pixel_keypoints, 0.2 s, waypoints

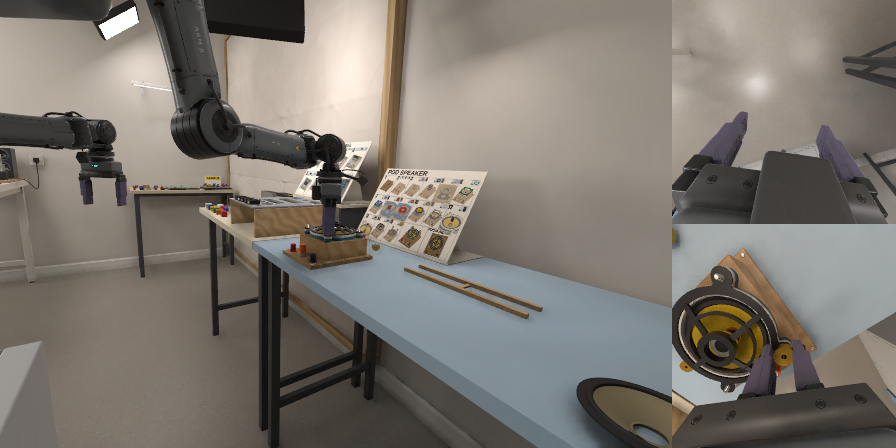R -21 13 817, -4 98 18, 14 18 -97, 25. L -718 -71 949, -4 98 18, 100 4 0, 94. Camera 1055, 4 -98 -18

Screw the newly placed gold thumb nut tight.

R493439500490502509493509491 L266406500
